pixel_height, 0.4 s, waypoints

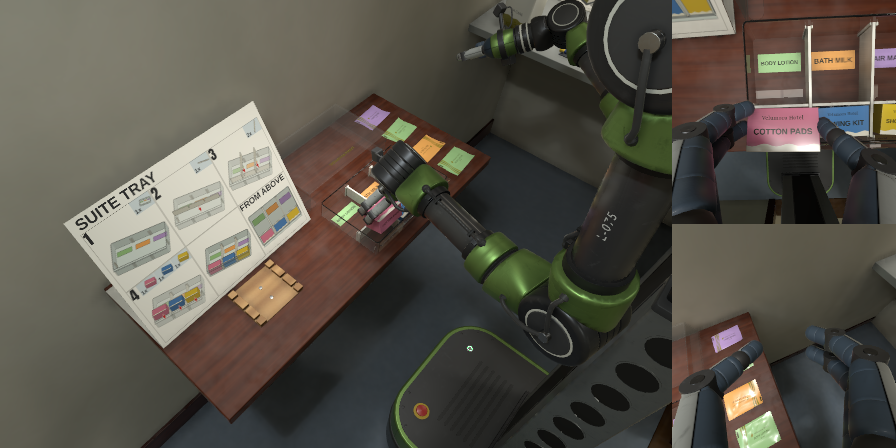R 344 674 1059, -36 64 68, 88 0 47, 44, tips 0 -31 145, 12 30 147, -12 30 147. L 112 799 675, -27 94 23, 75 5 66, 64, tips 0 41 145, 12 -38 147, -12 -42 147. Base. Camera 895, 2 79 62, 100 -2 0

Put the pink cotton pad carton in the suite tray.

R471052221500500500499t500500500i500500500m500500500 L381212079503498507485t500492499i500504500m500510499 B500500500
